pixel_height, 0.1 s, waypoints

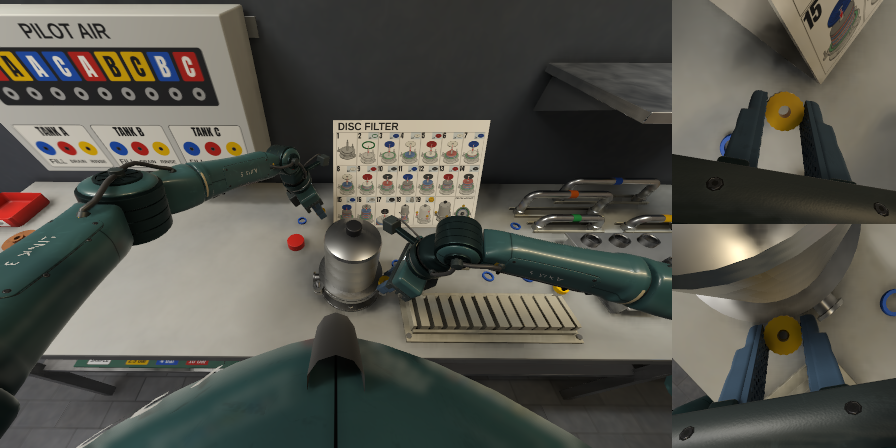R 109 472 272, -33 92 21, 51 -2 86, 26. L -47 498 520, 35 92 17, 41 1 -91, 27. Base. Head 0 47. Camera 555, 0 73 68, 100 0 0

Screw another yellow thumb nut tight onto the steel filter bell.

R385281079499499499474 L317220097499494499473 B500500500 E497496
